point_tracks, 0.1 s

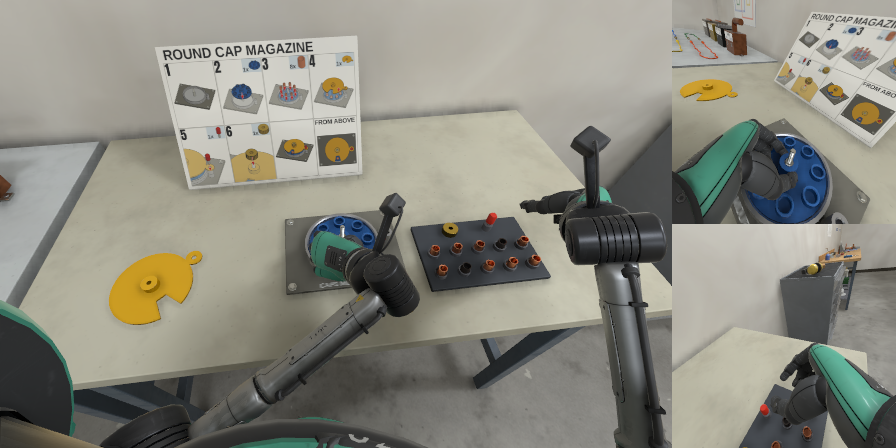R 340 -36 527, -19 -7 98, 96 -22 17, 14, tips 15 26 124, 15 67 125, 6 43 75, -10 40 66, -21 39 60. L 10 30 609, 19 -7 98, 97 19 -17, 13, tips 16 -27 124, 16 -65 126, 7 -45 62, -10 -43 56, -22 -42 51. Base. Head 13 49. Camera 533, -1 -63 -78
0: (613.8, 202.1, 0.409)
1: (529.3, 203.6, 0.524)
2: (546.7, 199.4, 0.530)
3: (0.015, 0.026, 0.124)
4: (0.015, 0.067, 0.125)
5: (0.006, 0.043, 0.075)
6: (-0.010, 0.040, 0.066)
7: (-0.021, 0.039, 0.060)
10: (327.0, 247.7, 0.492)
11: (348.7, 240.0, 0.607)
12: (332.1, 236.6, 0.612)
13: (0.016, -0.027, 0.124)
14: (0.016, -0.065, 0.126)
15: (0.007, -0.045, 0.062)
16: (-0.010, -0.043, 0.056)
17: (-0.022, -0.042, 0.051)
base: (0.000, 0.000, 0.000)
head: (0.235, 0.848)

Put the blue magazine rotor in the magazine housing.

0: (614.1, 202.2, 0.409)
1: (529.5, 203.7, 0.524)
2: (546.9, 199.4, 0.529)
4: (0.015, 0.068, 0.125)
6: (-0.010, 0.040, 0.067)
7: (-0.021, 0.040, 0.059)
10: (327.0, 247.7, 0.492)
11: (348.9, 240.1, 0.607)
12: (331.9, 236.7, 0.613)
13: (0.016, -0.026, 0.124)
14: (0.015, -0.066, 0.126)
16: (-0.011, -0.043, 0.056)
